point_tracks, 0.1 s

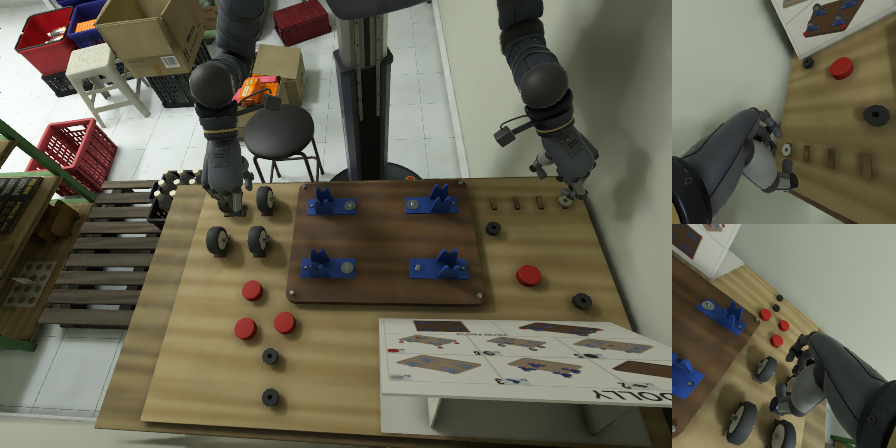R -180 -48 695, 11 51 86, -5 86 -50, 22, tips 16 21 106, 17 73 108, 6 43 74, -10 40 66, -21 39 60. L 449 -79 708, 24 39 89, -57 -69 46, 23, tips 16 -21 107, 17 -73 108, 6 -44 74, -10 -41 66, -22 -39 60. Camera 1548, -11 -50 -86
0: (224.2, 160.6, 0.592)
1: (248.7, 191.2, 0.706)
2: (245.0, 208.3, 0.685)
3: (0.016, 0.021, 0.106)
4: (0.017, 0.073, 0.108)
5: (0.006, 0.043, 0.074)
6: (-0.010, 0.040, 0.066)
7: (-0.021, 0.039, 0.060)
10: (572.9, 151.5, 0.602)
11: (542.4, 178.4, 0.718)
12: (559.9, 191.4, 0.699)
13: (0.016, -0.021, 0.107)
14: (0.017, -0.073, 0.108)
15: (0.006, -0.044, 0.074)
16: (-0.010, -0.041, 0.066)
17: (-0.022, -0.039, 0.060)

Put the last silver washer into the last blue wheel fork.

0: (224.1, 160.8, 0.593)
1: (248.6, 191.3, 0.706)
2: (244.9, 208.4, 0.685)
7: (-0.021, 0.039, 0.059)
10: (589.8, 155.5, 0.607)
11: (555.4, 181.4, 0.724)
12: (575.3, 192.7, 0.706)
